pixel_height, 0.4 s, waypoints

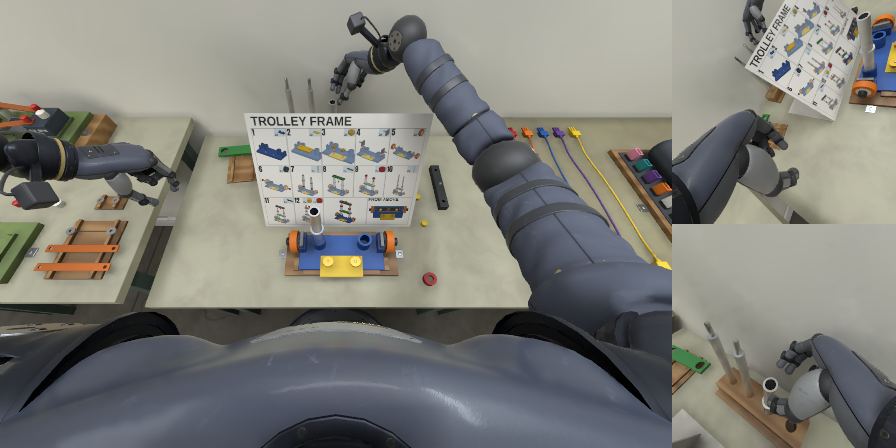R 7 400 602, -49 86 -11, -22 0 98, 39, tips 15 20 124, 24 74 125, 6 73 125, -10 40 66, -21 39 60. L -350 388 266, 0 100 -1, -65 -1 -76, 17, tips 15 -25 124, 15 -69 126, 6 -44 74, -10 -40 66, -22 -39 59. Base. Head 0 63. Camera 610, 0 89 45, 100 0 0

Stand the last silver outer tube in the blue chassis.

R333103180500500500501t500500500r500500499l500500499 L162192223500500500501t500500500i500500500m499500499r500500499l500500499 B500500500
